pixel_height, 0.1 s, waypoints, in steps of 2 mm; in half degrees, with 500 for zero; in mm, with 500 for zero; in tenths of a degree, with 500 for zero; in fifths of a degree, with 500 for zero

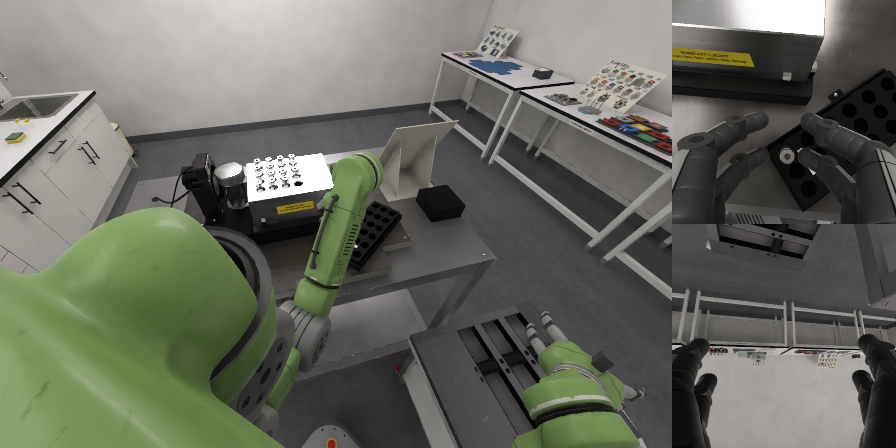R 439 503 154, 69 58 43, -53 0 85, 126, tips 18 -74 147, 18 74 147, -18 74 147, -18 -74 147. L -1 500 517, -16 86 48, 95 0 32, 28, tips 18 22 146, 18 -22 147, -18 -22 146, -18 21 146. Base. Head 42 46. Camera 1681, 0 72 69, 100 0 0

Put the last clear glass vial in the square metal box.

R578354589499500498500t500500500i500500500m500500500r500500500 L338230560499504499499t500500500i500500500m500500500r500500500 B500500500 E498500
